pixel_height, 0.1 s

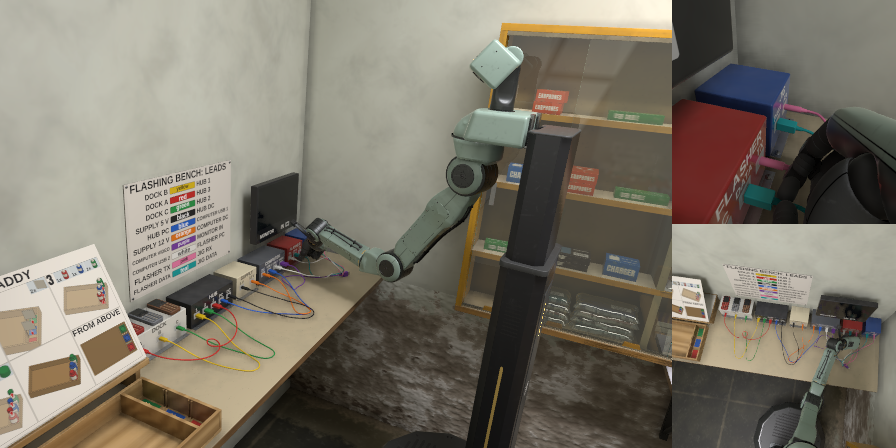R -80 789 1904, -44 87 23, 47 0 88, 0, tips 22 46 128, 25 64 131, 8 54 79, -14 50 70. Base. Camera 817, 2 31 95, 100 -7 0

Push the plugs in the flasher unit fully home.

R299257029500500500500t501505498i501496498m500500498r500501498 B500500500
